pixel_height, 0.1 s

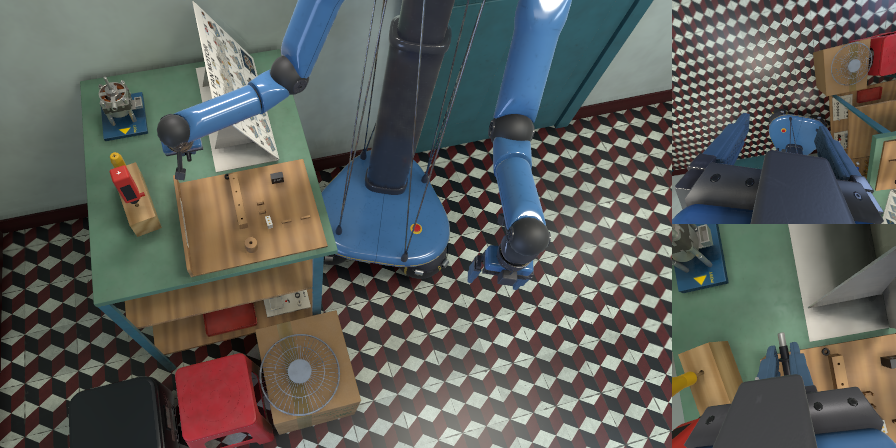R -357 1215 849, -10 91 41, 97 0 25, 19. L 411 1137 453, 0 100 0, -99 0 15, 94. Base. Camera 1356, 4 89 46, 100 -4 0

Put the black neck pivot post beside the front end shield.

R169138157500500500481 L493278219 B500500500
